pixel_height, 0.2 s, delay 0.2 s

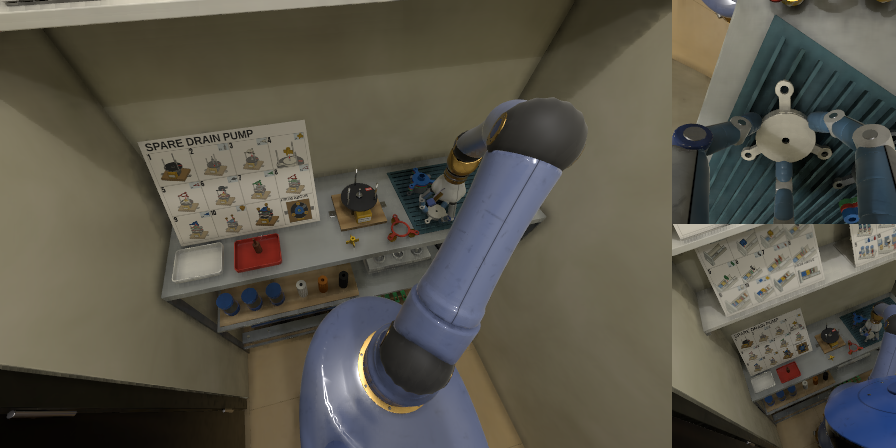R 320 650 511, 0 100 0, -22 0 98, 51, tips 0 -32 146, 29 17 146, -30 17 146. Base. Head -11 55. Camera 675, 0 82 58, 100 0 0

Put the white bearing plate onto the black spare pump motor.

R439205052500500500484t500509498i488493497m512493497 B500500500
